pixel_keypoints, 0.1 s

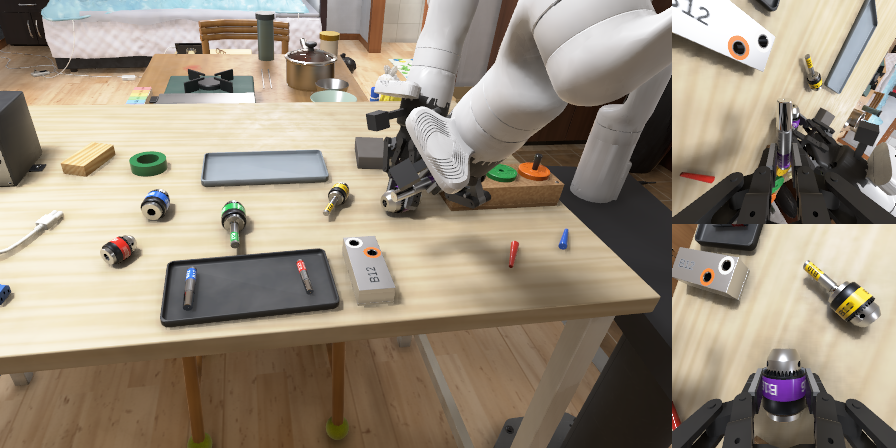R 109 -53 768, -22 96 19, -50 -28 82, 42. L 130 -63 625, -15 24 96, -46 -88 14, 15. Camera 413, 5 -83 -56

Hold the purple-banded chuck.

R584339500576456505557445495 L656376507614408508619429513
